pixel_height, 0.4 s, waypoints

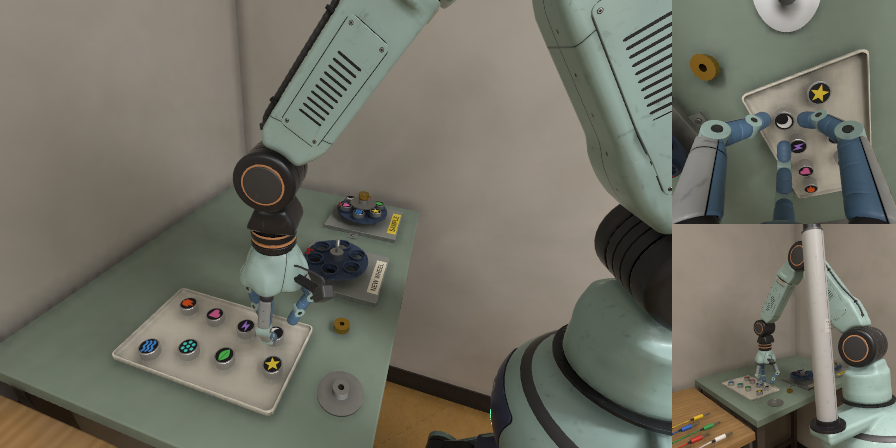R -66 407 373, 0 100 0, -93 0 -38, 36, tips 0 -26 146, 23 13 146, -23 13 146. Base. Camera 456, 4 51 86, 100 -7 0

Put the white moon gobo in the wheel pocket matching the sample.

R274330023500500500499t500499500i501501500m500500500
